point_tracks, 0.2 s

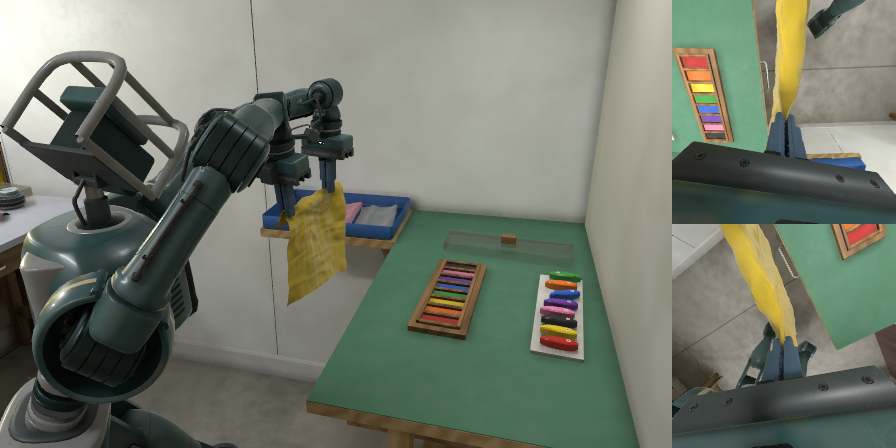R -97 -27 1121, 10 87 48, 82 20 -54, 2. L -18 -85 1275, 2 93 35, -84 -18 52, 2. Base. Camera 658, -3 -93 -36
0: (277.6, 153.7, 1.063)
1: (282.3, 208.4, 1.127)
2: (290.9, 210.5, 1.115)
10: (325.8, 133.6, 1.233)
11: (323.2, 185.0, 1.281)
12: (331.3, 186.4, 1.270)
base: (0.000, 0.000, 0.000)

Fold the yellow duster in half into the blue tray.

0: (277.6, 153.7, 1.064)
1: (282.7, 208.5, 1.126)
2: (290.4, 210.4, 1.115)
10: (325.8, 133.7, 1.234)
11: (322.9, 185.0, 1.283)
12: (332.0, 186.5, 1.270)
base: (0.003, 0.015, 0.003)
